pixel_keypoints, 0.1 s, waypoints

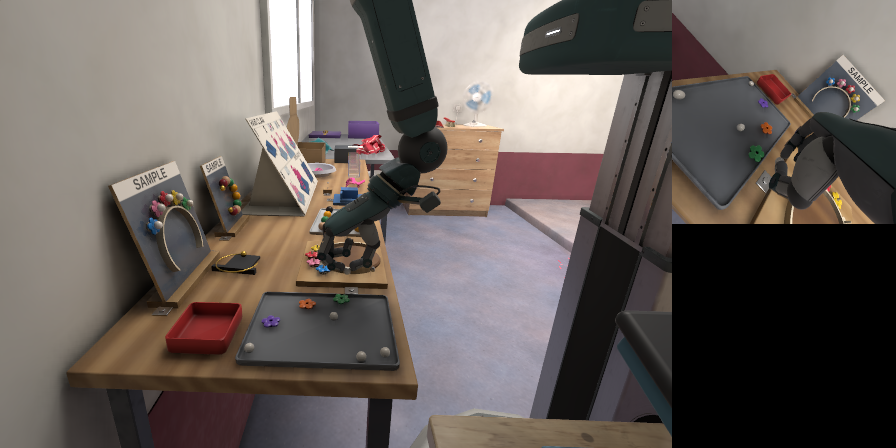R 17 81 615, -4 94 33, -99 -1 -10, 0, tips 18 34 106, 19 56 107, 6 44 68. Base. Camera 327, 1 -94 -34

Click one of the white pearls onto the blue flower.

R488455591491549584483549588t500501500i500499500m500500500 B501500500
